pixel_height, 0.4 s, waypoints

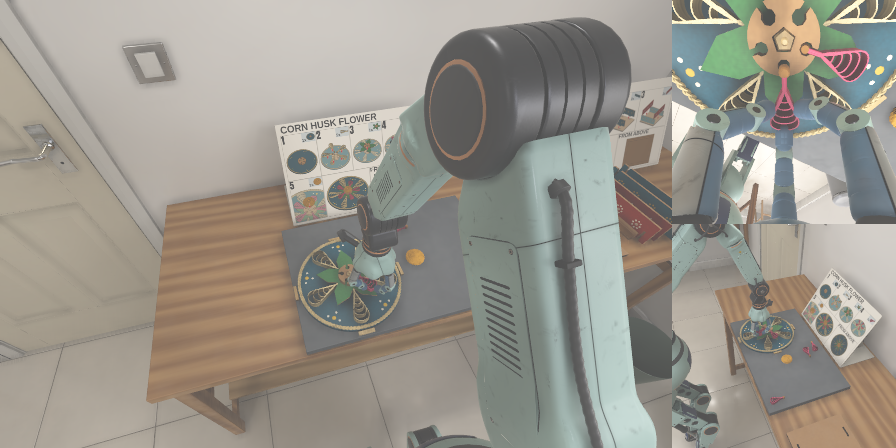R 84 673 388, 1 100 0, 94 -1 35, 20, tips 0 -17 146, 16 9 146, -16 9 146. Base. Camera 755, 0 76 65, 100 0 0

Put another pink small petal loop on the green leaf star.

R369283078500500500485t500507497i490494495m510494495 B500500500
